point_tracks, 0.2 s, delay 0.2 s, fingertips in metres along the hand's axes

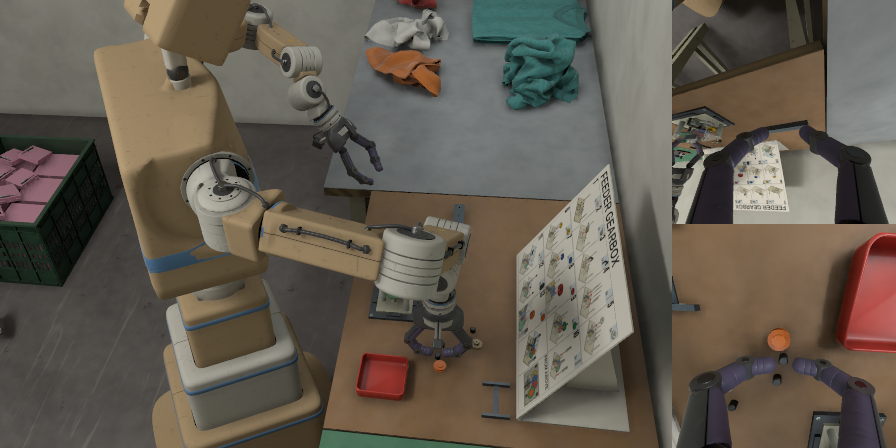R 196 254 1489, 7 74 66, -98 -6 17, 16, tips 0 -17 130, 0 16 131. L 84 -117 1763, 63 72 27, 43 -62 65, 35, tips 0 26 146, 0 -25 147. Base. Camera 1196, -7 -75 -66
0: (437.7, 313.0, 1.409)
1: (445.9, 355.3, 1.486)
2: (426.9, 353.6, 1.492)
3 thumb: (0.000, -0.017, 0.130)
4 index: (0.000, 0.016, 0.131)
10: (338.6, 132.1, 1.731)
11: (376.5, 164.9, 1.781)
12: (367.0, 178.7, 1.746)
13 thumb: (0.000, 0.026, 0.146)
14 index: (0.000, -0.025, 0.147)
base: (0.000, 0.000, 0.000)

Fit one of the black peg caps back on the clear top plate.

0: (437.6, 313.4, 1.410)
1: (443.2, 355.4, 1.487)
2: (429.4, 354.2, 1.492)
3 thumb: (0.000, -0.012, 0.130)
4 index: (0.000, 0.011, 0.131)
10: (338.6, 132.0, 1.731)
11: (376.5, 164.9, 1.781)
12: (366.9, 178.7, 1.746)
